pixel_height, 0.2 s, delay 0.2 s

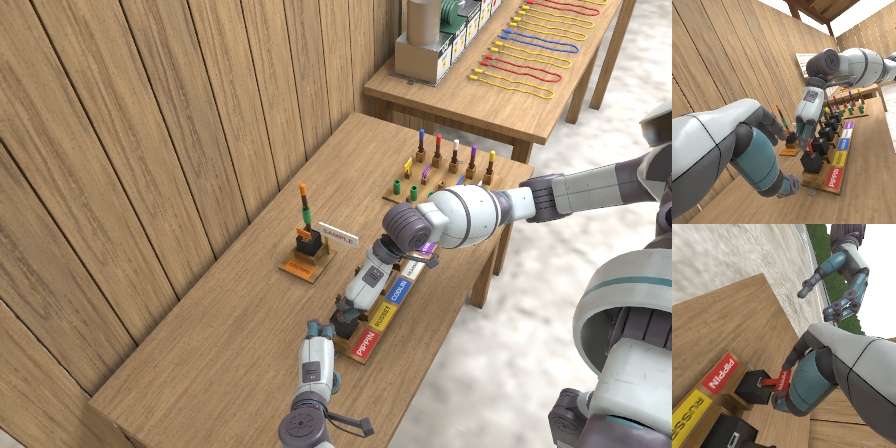R -49 1101 735, -43 87 23, -50 -2 -86, 25, tips 22 26 153, 23 87 155, 9 55 79. L -84 1028 564, 11 83 55, 15 54 -83, 68, tips 21 -14 153, 30 -102 155, 6 -102 155. Base. Camera 1242, -5 74 67, 100 7 0

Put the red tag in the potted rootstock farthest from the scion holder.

R348310118500500501485t501513498i502487497m500500500 L330355214500500500501t500500500m500500500 B500500500
